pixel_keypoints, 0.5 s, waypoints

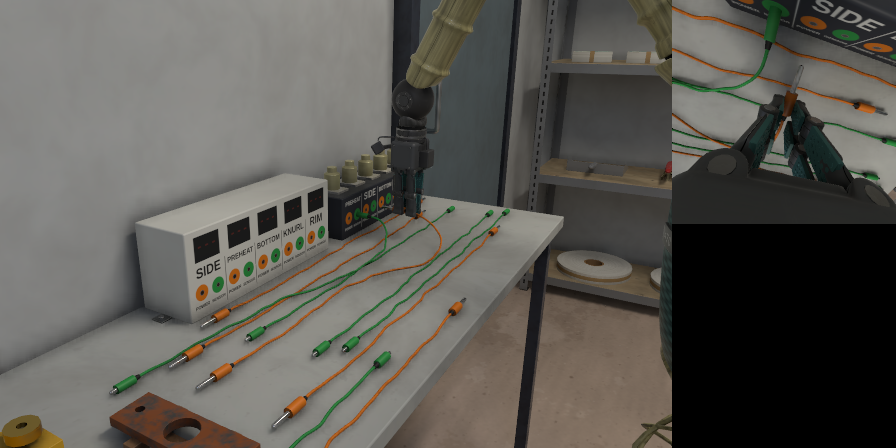R 156 -39 1257, -1 94 33, 54 -27 80, 12. Camera 433, -1 -95 -32

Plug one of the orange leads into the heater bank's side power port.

R561399515557480518561476510
